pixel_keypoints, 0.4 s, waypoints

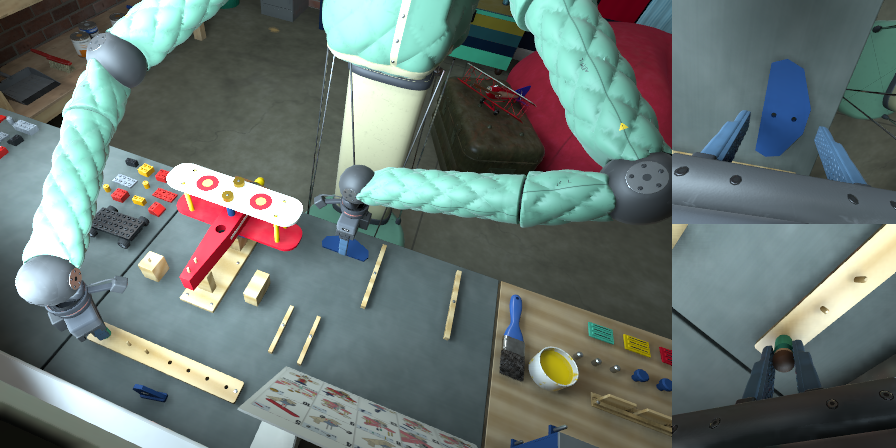R -503 223 801, -8 62 78, 63 64 -43, 21. L 33 39 1013, -8 62 78, 34 -72 61, 76. Base. Camera 854, 9 -62 -78

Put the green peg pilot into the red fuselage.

R240582455264621455268632466 L517477500 B500500500
